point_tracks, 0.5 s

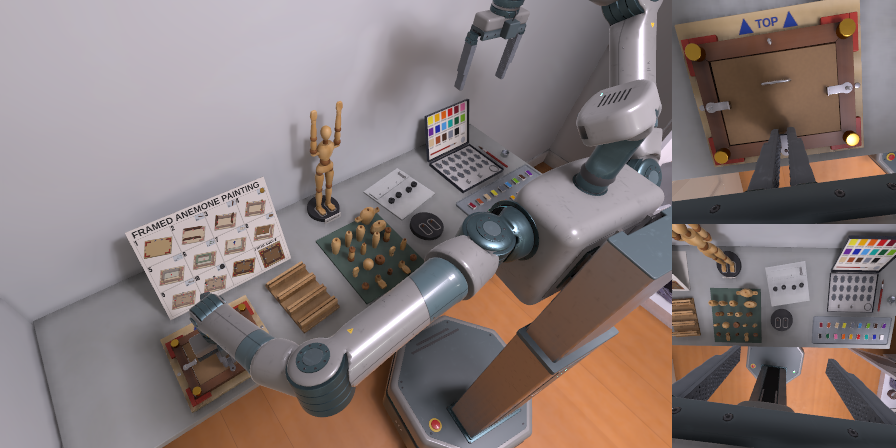R 377 -379 1044, -4 65 76, 89 -32 33, 128. L -291 366 1086, -4 65 76, 82 -41 40, 11. Base. Camera 1132, 5 -65 -76
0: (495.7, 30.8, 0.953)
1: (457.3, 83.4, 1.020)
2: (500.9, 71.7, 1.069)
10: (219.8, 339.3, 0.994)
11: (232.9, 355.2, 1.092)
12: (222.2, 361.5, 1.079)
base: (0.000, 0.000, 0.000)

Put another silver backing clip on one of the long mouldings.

0: (495.8, 30.7, 0.953)
1: (457.3, 83.4, 1.020)
2: (501.0, 71.7, 1.069)
10: (220.5, 341.1, 1.002)
11: (231.5, 357.8, 1.098)
12: (224.7, 361.8, 1.090)
